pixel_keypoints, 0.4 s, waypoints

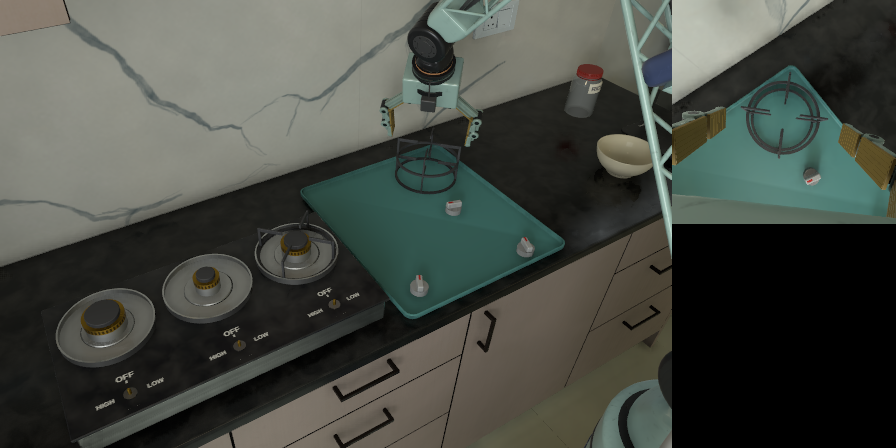R 229 -216 1402, 11 46 88, 97 16 -20, 176. Camera 1737, -1 -76 -65

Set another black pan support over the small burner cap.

R592347539553382536629398537
